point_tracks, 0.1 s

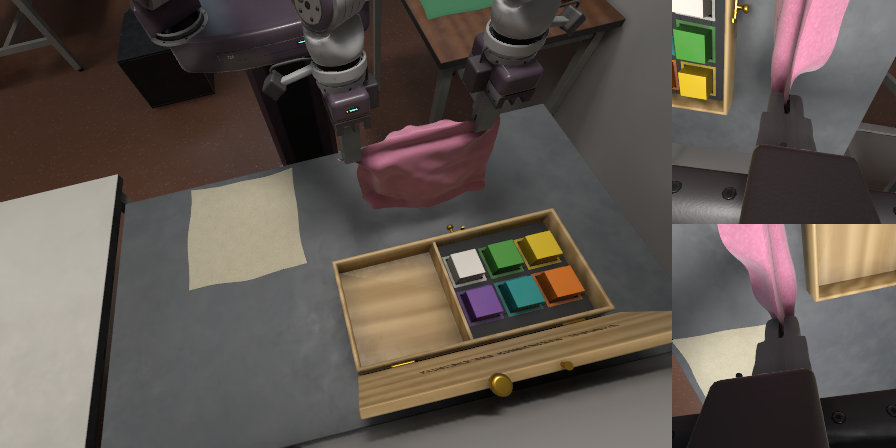R 24 -114 533, 14 60 78, 24 75 -62, 2. L 233 -165 532, 11 45 88, -22 -86 47, 3. Base. Camera 1475, -10 -46 -88
0: (340.4, 81.1, 0.439)
1: (348.5, 147.4, 0.540)
2: (352.1, 156.0, 0.526)
10: (507.3, 50.5, 0.426)
11: (478.3, 114.1, 0.538)
12: (484.3, 124.3, 0.527)
base: (0.000, 0.000, 0.000)

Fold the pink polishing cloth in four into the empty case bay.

0: (337.9, 73.7, 0.424)
1: (346.9, 145.0, 0.523)
2: (349.7, 152.8, 0.510)
10: (513.4, 45.8, 0.411)
11: (483.2, 112.8, 0.522)
12: (488.7, 122.0, 0.512)
